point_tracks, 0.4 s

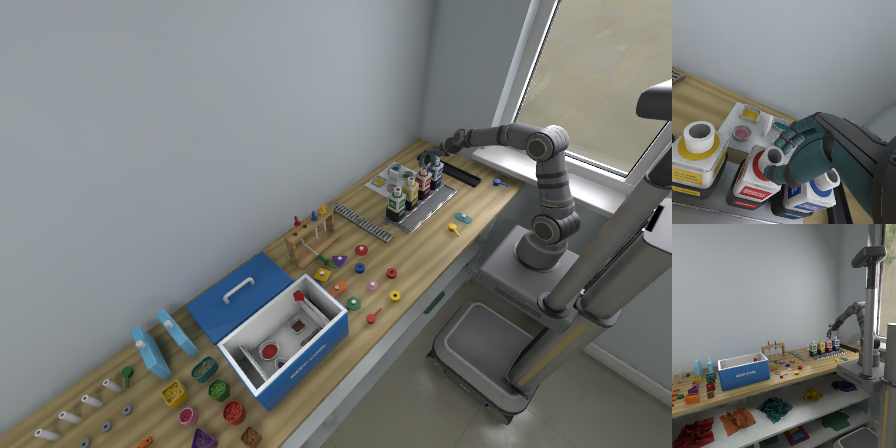R 381 -242 1410, -20 76 63, -46 -63 62, 26, tips 13 19 105, 20 57 105, 6 57 104. Base. Camera 1059, -6 -67 -74
0: (435.1, 140.8, 1.334)
1: (427.6, 169.2, 1.395)
2: (420.9, 163.5, 1.424)
3: (0.013, 0.019, 0.105)
4: (0.020, 0.057, 0.105)
5: (0.006, 0.057, 0.104)
base: (0.000, 0.000, 0.000)

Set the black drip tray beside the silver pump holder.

0: (456.7, 141.9, 1.276)
1: (449.1, 173.5, 1.332)
2: (439.5, 161.5, 1.386)
3: (0.013, 0.001, 0.105)
4: (0.020, 0.077, 0.105)
5: (0.006, 0.078, 0.105)
